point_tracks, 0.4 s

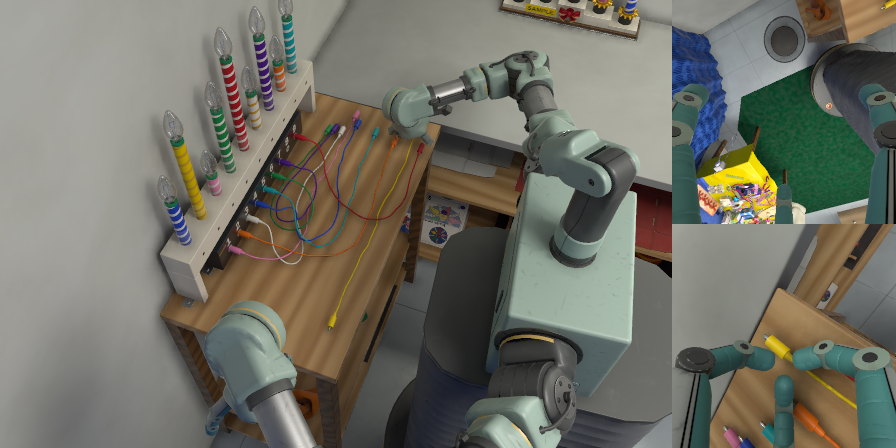R 208 -246 1731, 24 7 97, -32 95 1, 20, tips 0 -18 133, 15 8 133, -16 9 132. L -97 272 962, 3 58 82, 27 -79 55, 142, tips 0 82 147, 71 -41 147, -71 -41 147. Base. Camera 1303, -3 -58 -82
0: (409.0, 117.5, 1.615)
1: (417.8, 120.7, 1.731)
2: (412.9, 135.2, 1.732)
3: (0.000, -0.018, 0.133)
4: (0.015, 0.008, 0.133)
5: (-0.016, 0.009, 0.132)
10: (257.1, 380.3, 0.865)
11: (285.1, 361.6, 1.007)
12: (247.9, 468.4, 0.918)
13: (0.000, 0.082, 0.147)
14: (0.071, -0.041, 0.147)
15: (-0.071, -0.041, 0.147)
base: (0.000, 0.000, 0.000)

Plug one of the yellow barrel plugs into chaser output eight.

0: (410.6, 120.6, 1.640)
1: (417.3, 125.3, 1.757)
2: (414.2, 135.6, 1.757)
3: (0.000, -0.013, 0.133)
4: (0.009, 0.005, 0.133)
5: (-0.010, 0.006, 0.132)
10: (257.2, 380.0, 0.865)
11: (285.3, 361.4, 1.007)
12: (248.1, 468.2, 0.918)
